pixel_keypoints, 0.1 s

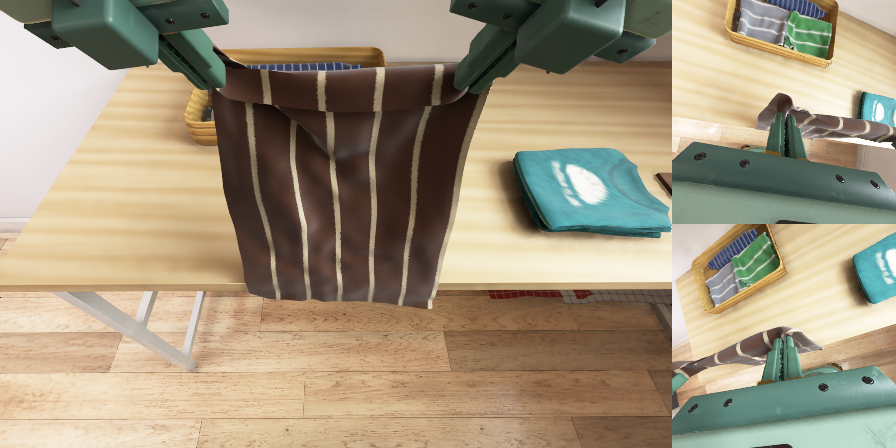R 113 -122 267, -13 10 99, 97 22 10, 2. L -107 -125 268, 13 10 99, 99 -6 -13, 3. Base. Head 0 54. Camera 1237, 0 -58 -81

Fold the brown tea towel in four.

R748092613613241564641253565 L258092611391240563362246565 B500500500
